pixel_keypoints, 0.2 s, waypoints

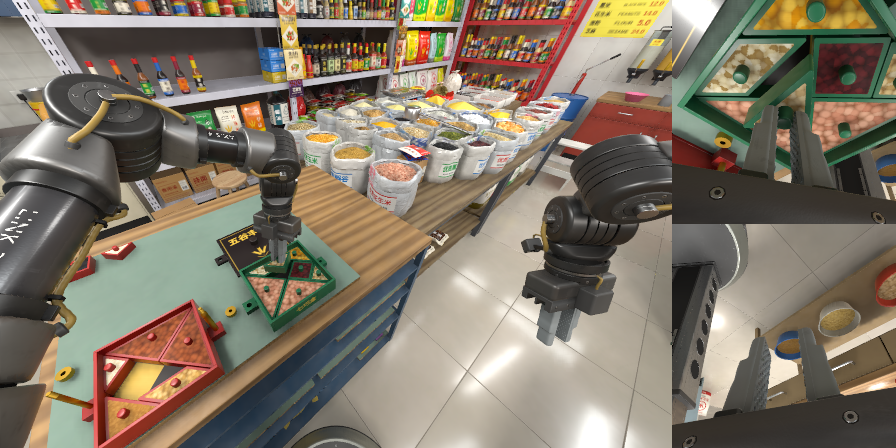R 379 192 390, 7 95 30, 98 -12 13, 24. L -155 88 601, -10 89 44, 94 23 -26, 12. Base. Camera 571, 0 -75 -66

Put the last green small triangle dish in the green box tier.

R731571501703665502725658502 L442496524446556525440553520 B500500500
